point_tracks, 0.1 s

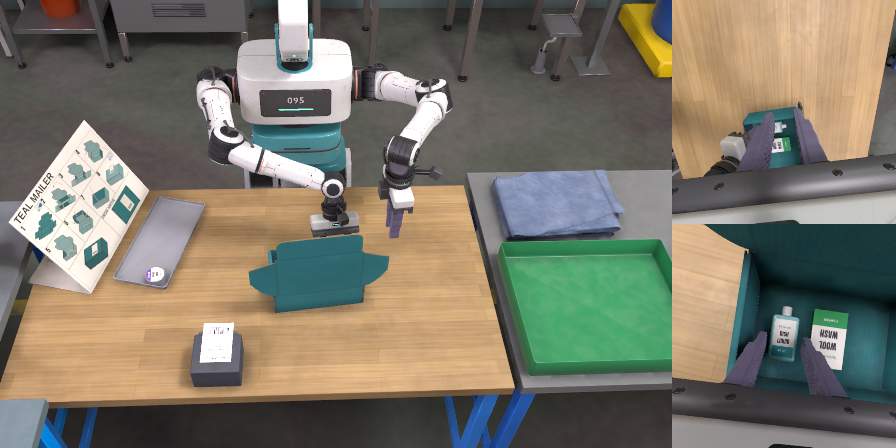R 2 125 1847, 4 89 45, -99 10 -12, 51. L 143 10 1644, -2 67 74, 16 74 -66, 29. Base. Camera 1491, 2 -67 -74
0: (334.0, 229.7, 1.793)
1: (347.9, 265.7, 1.852)
2: (323.3, 268.4, 1.843)
10: (396.0, 193.5, 1.555)
11: (393.6, 234.0, 1.628)
12: (389.5, 219.9, 1.660)
base: (0.000, 0.000, 0.000)

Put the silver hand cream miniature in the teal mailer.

0: (333.3, 214.4, 1.759)
1: (347.4, 251.4, 1.818)
2: (322.4, 254.2, 1.809)
10: (395.9, 193.2, 1.555)
11: (393.6, 233.8, 1.628)
12: (389.5, 219.6, 1.660)
